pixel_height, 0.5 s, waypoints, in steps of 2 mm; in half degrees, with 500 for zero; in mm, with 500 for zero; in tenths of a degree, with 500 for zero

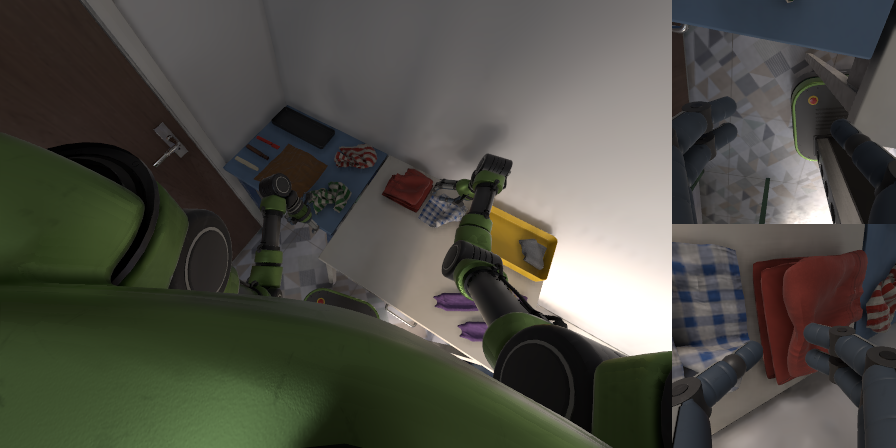R 419 788 467, -49 81 32, -68 -59 44, 33, tips 0 -26 146, 12 24 147, -12 24 147. L -127 810 339, -2 100 1, 88 2 -48, 75, tips 0 47 146, 12 -45 146, -12 -45 147. Base. Camera 1670, 0 92 39, 100 0 0

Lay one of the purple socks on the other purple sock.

R438193441500500500501t500500500i500500500m500500501 L302224430500500500501t500500500i500500500m500500500 B496474485
